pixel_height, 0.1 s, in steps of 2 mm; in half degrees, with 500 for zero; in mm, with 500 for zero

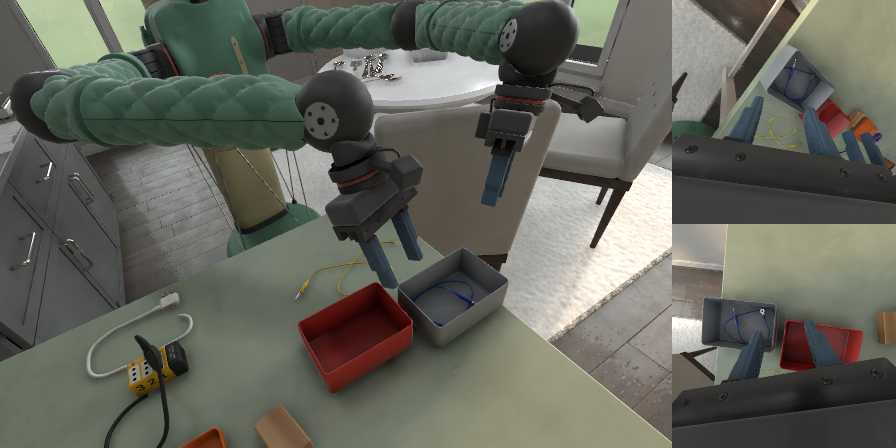R 41 340 311, 30 90 -30, -66 -3 -75, 50. L 200 331 434, -22 93 -29, -49 -36 -79, 50. Camera 1309, -8 64 77, 99 13 0

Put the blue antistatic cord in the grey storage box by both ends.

R400264485 L495192488
